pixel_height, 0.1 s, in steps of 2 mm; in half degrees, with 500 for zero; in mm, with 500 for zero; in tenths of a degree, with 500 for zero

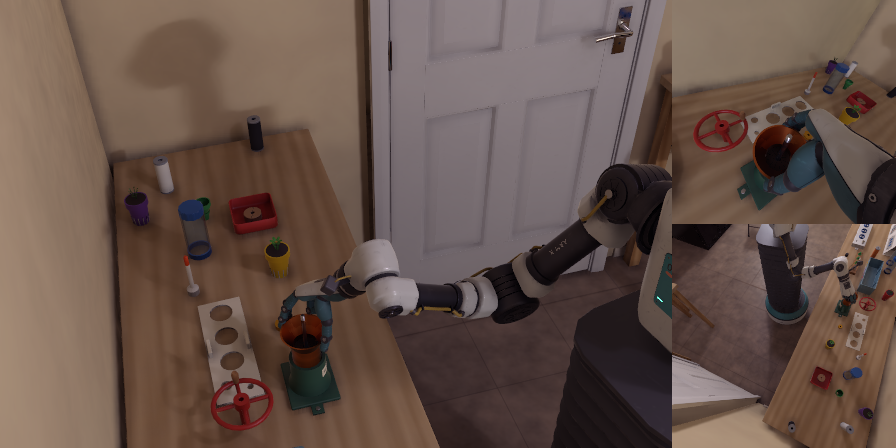R -115 1110 1002, -25 92 -30, -77 0 63, 81, tips 15 -1 125, 24 98 125, 6 91 125, -10 43 56, -22 42 51. Base. Camera 2097, -3 64 77, 100 5 0

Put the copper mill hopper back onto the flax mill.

R304333493500500500499t500498500i500501500m500501500r500500500l501499501 B500500500
